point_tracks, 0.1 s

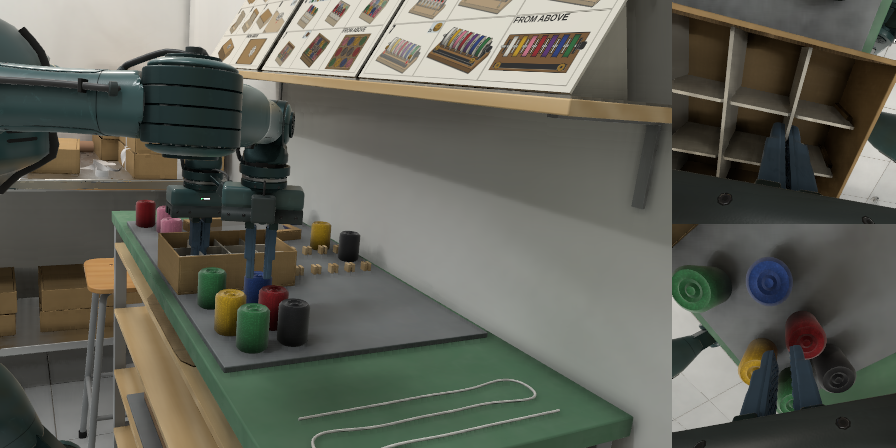R -110 64 901, -9 97 22, 99 6 14, 13. L -240 55 1100, -10 97 22, -89 1 -46, 1. Base. Camera 369, 9 -97 -22
0: (262.9, 185.5, 0.874)
1: (246.1, 267.5, 0.898)
2: (269.5, 268.5, 0.903)
10: (201.2, 187.0, 1.074)
11: (191.4, 254.8, 1.095)
12: (203.4, 254.4, 1.105)
base: (0.000, 0.000, 0.000)

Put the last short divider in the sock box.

10: (201.2, 187.0, 1.074)
11: (187.9, 254.8, 1.092)
12: (206.8, 254.2, 1.108)
